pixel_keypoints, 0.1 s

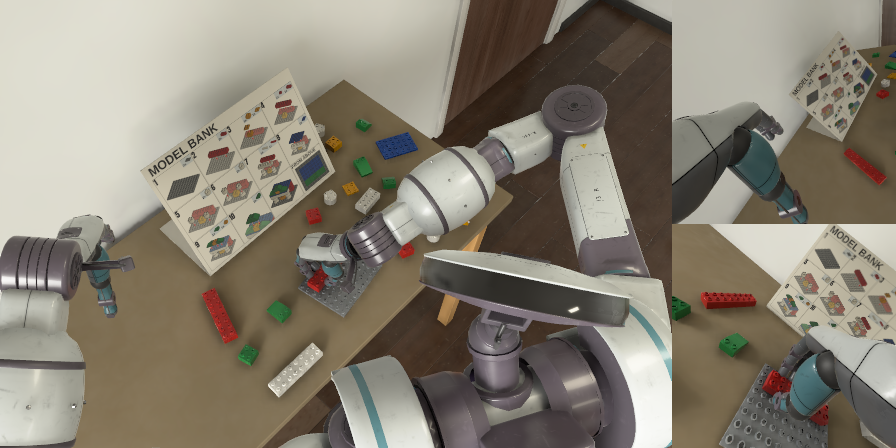R -36 115 1370, 0 55 84, -85 -44 29, 25, tips 22 35 152, 29 81 154, 6 80 153. L -393 81 1033, 0 55 84, 27 80 -53, 119, tips 22 14 152, 30 -130 154, 6 -130 154. Base. Camera 1240, 0 -55 -84

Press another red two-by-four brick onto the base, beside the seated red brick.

R482536504489581505478571502t502521494i500488497m500493498 L247512502274621501268519502
